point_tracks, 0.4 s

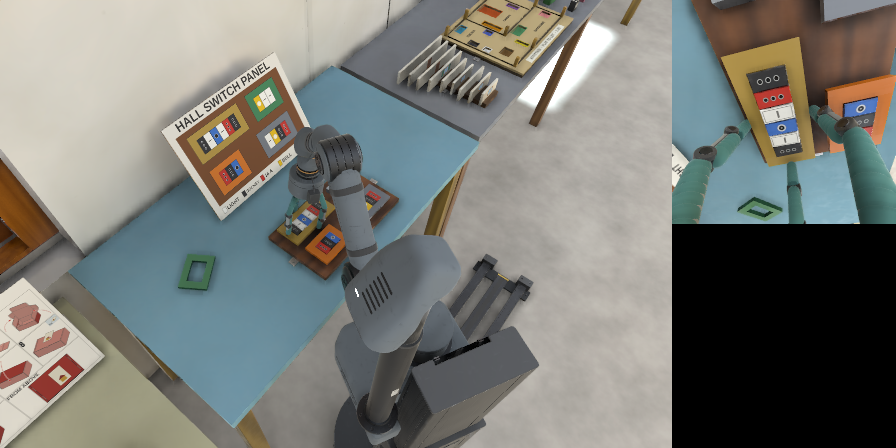R -107 -6 1490, -14 69 71, 98 20 0, 97. Base. Camera 2219, 1 -57 -82
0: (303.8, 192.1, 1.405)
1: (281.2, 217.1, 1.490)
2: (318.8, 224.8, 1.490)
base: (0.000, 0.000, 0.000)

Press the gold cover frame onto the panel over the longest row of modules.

0: (304.3, 193.5, 1.411)
1: (283.1, 218.9, 1.494)
2: (316.8, 226.1, 1.495)
